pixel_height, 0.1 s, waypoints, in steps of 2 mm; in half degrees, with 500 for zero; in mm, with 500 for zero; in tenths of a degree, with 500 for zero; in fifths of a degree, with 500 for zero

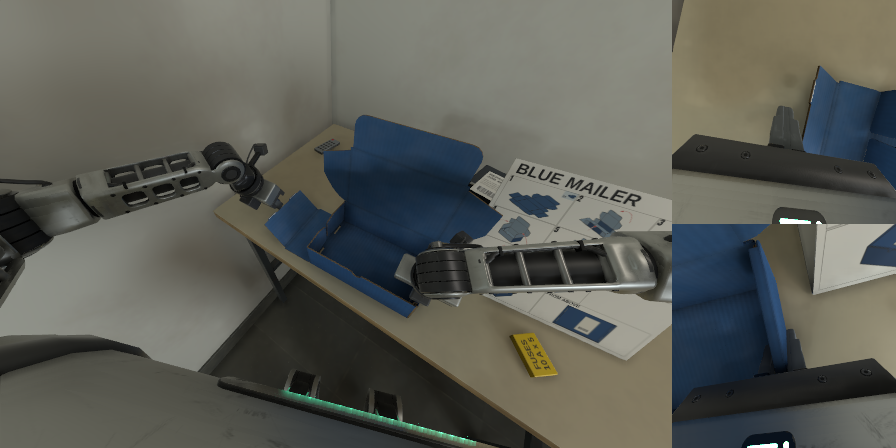R 189 472 208, 22 92 34, 85 -1 -52, 9. L -161 449 426, 24 91 35, 86 -3 -52, 0. Base. Head 12 52. Camera 1292, 0 78 62, 100 0 0

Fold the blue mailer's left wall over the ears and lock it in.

R419285403502501498496 L285209419486500478500 B500500500 E500499
